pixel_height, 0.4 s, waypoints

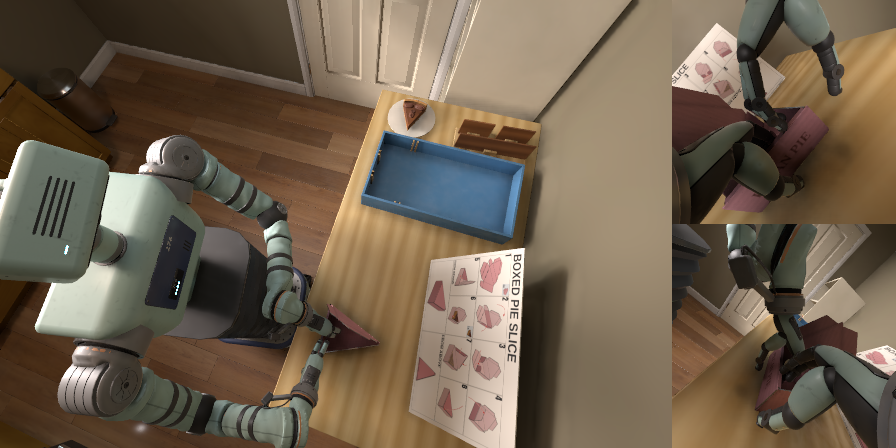R -111 915 -45, 3 96 27, 43 -26 86, 53, tips 13 7 105, 18 73 105, 3 71 105. L -92 956 22, 7 100 -3, -93 7 36, 26, tips 13 -20 104, 18 -59 105, 4 -58 105. Base. Camera 971, -6 94 34, 100 6 0

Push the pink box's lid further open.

R316355045496500502485t500500500i499471495m500500500 L324328044502493495501t500500500i500500500m500500500 B500500500
